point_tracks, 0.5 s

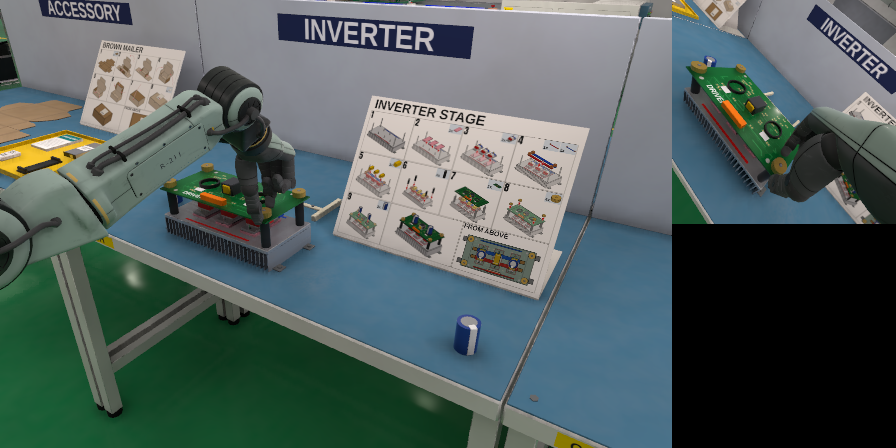R -128 -31 902, 1 87 50, 25 -49 84, 21, tips 20 28 149, 20 84 150, 8 52 90, -13 48 80. Base. Camera 517, 0 -89 -46
0: (257.2, 142.1, 0.842)
1: (258.8, 210.9, 0.885)
2: (267.2, 200.6, 0.919)
3: (0.020, 0.028, 0.149)
4: (0.020, 0.084, 0.150)
5: (0.008, 0.052, 0.090)
6: (-0.013, 0.048, 0.080)
base: (0.000, 0.000, 0.000)

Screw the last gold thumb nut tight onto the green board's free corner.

0: (259.3, 141.9, 0.842)
1: (265.0, 210.7, 0.885)
2: (261.5, 200.5, 0.919)
4: (0.019, 0.083, 0.150)
